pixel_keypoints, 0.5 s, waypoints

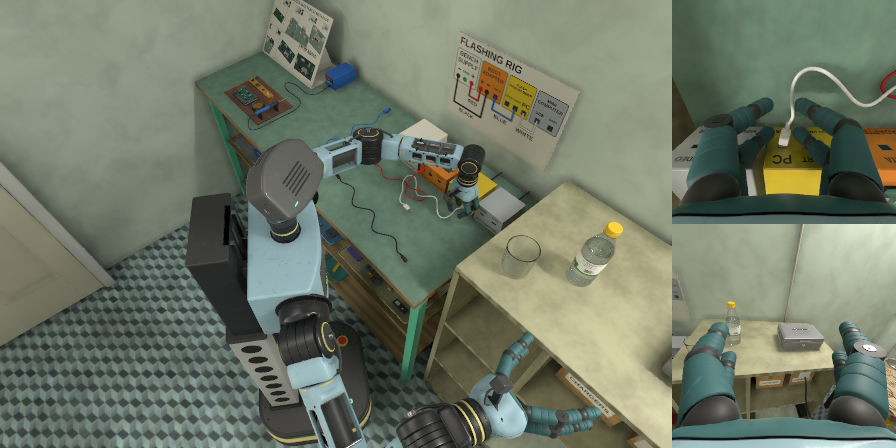R 329 237 653, 92 -31 24, 38 60 -71, 112, tips 19 -66 131, 19 66 131, -19 66 131, -19 -66 131. L 401 -49 1395, 7 60 80, -60 -61 51, 21, tips 19 19 131, 19 -19 131, -19 -19 131, -19 18 131. Base. Camera 1157, -7 -60 -80

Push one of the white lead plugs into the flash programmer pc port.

R649780500684680500748790500 L628439501618471499625480503t500495500i500505500m500505500r500496500 B500500500
